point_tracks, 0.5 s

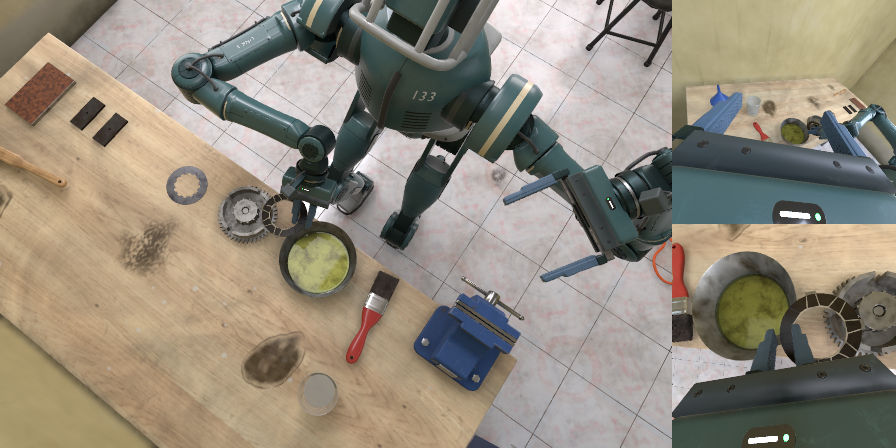R -78 -9 1096, -19 73 65, -94 -33 9, 22. L 279 18 682, -90 41 18, -37 -91 19, 110. Camera 1130, 0 -27 -96
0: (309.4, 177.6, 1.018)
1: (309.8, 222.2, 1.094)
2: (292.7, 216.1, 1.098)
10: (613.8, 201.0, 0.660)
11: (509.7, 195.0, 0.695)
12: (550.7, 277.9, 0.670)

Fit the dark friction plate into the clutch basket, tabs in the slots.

0: (294.7, 159.6, 1.032)
1: (284.3, 200.8, 1.111)
2: (277.4, 196.1, 1.114)
10: (613.8, 200.8, 0.660)
11: (509.7, 194.9, 0.695)
12: (550.7, 277.8, 0.670)
